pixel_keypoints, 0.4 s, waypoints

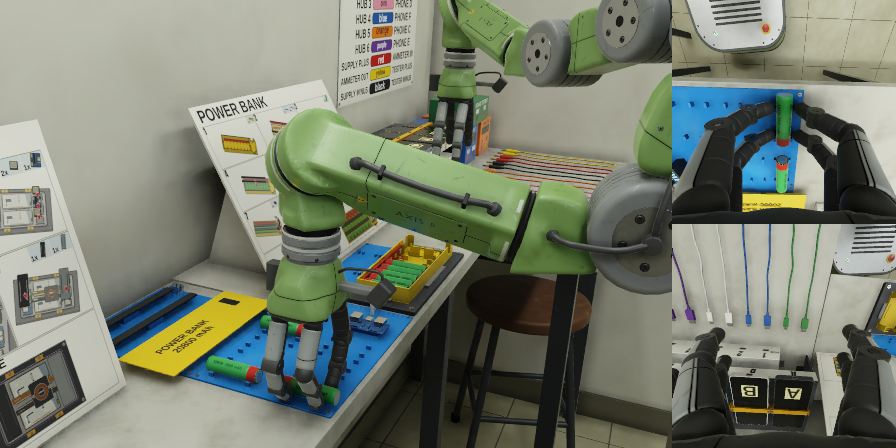R 225 -150 1359, -3 95 32, -32 29 -90, 126, tips 18 -74 147, 18 74 147, -18 74 147, -18 -75 146. L -30 173 763, -3 95 31, -41 27 -87, 22, tips 19 19 146, 18 -19 146, -18 -19 147, -18 19 147. Base. Camera 420, 3 -95 -31

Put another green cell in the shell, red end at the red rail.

R620289500t500500500i500500500m500500500r500500500 L474584500465748506478727496t500496501i500505500m500505500r500494500
